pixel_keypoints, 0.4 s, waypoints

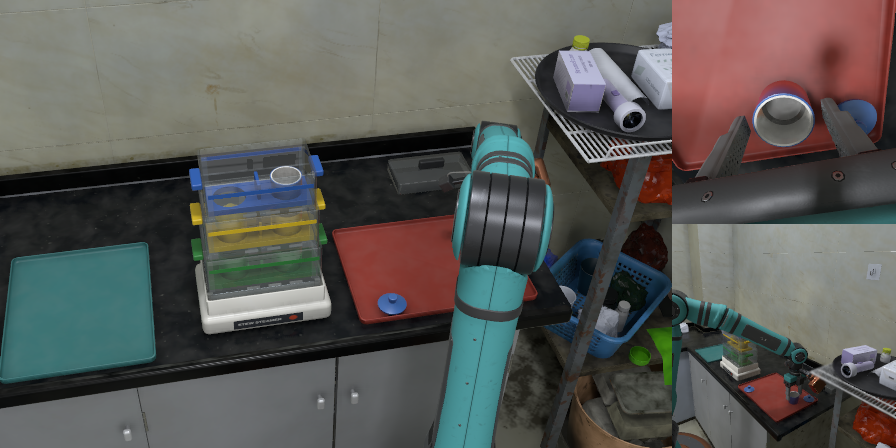R 296 21 1714, -3 76 64, -25 -63 74, 72. Base. Camera 1893, 2 -76 -65

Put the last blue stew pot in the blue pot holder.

R649451503 B500500499
